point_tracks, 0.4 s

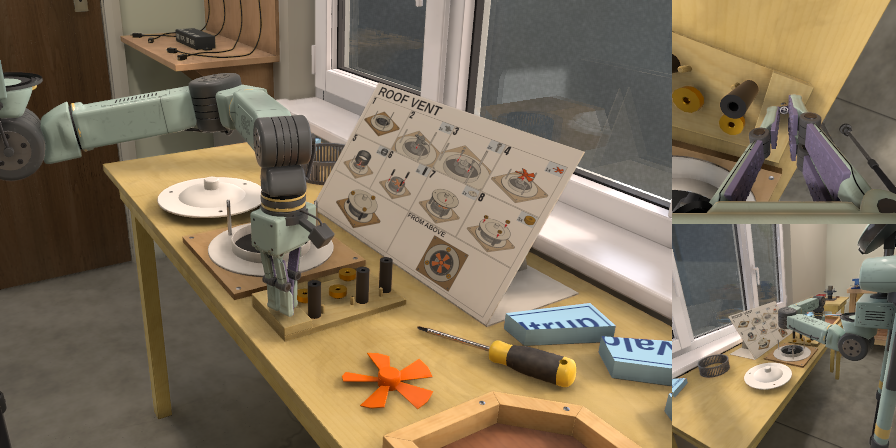R -76 112 1032, -1 92 40, -64 30 -71, 9. Base. Camera 568, 1 -92 -40
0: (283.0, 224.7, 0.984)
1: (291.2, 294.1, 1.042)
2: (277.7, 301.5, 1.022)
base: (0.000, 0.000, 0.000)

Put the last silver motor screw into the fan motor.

0: (277.4, 181.1, 1.003)
1: (284.2, 252.8, 1.058)
2: (274.3, 257.0, 1.044)
